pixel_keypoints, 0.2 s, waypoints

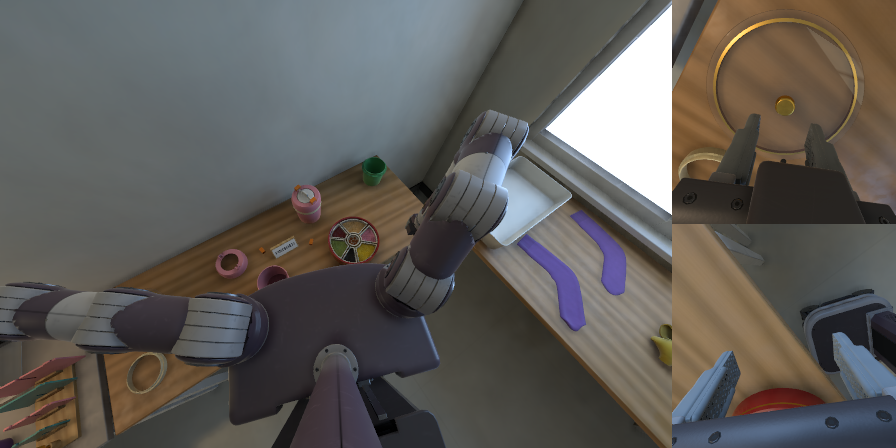R 298 57 873, 0 44 90, 10 89 -44, 94. L -732 315 758, 0 44 90, 49 -78 38, 48. Base. Camera 908, 0 -44 -90

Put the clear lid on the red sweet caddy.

R586500500571501500579541500 L256633528298625523281652524 B500500500
